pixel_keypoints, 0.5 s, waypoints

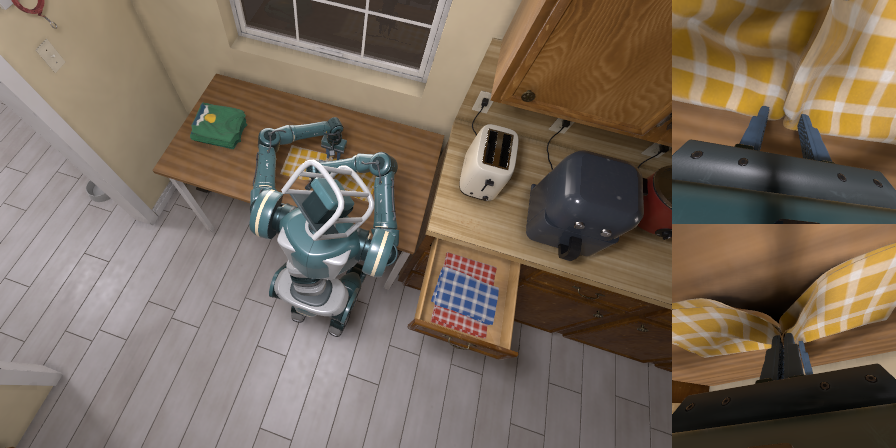R -53 -242 1653, 16 -11 98, -94 -32 12, 3. L -12 -323 1741, -4 47 88, -94 -31 13, 40. Base. Camera 2278, 2 -42 -91

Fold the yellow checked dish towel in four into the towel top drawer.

R482419500491422499484418500 L497377507 B500500500
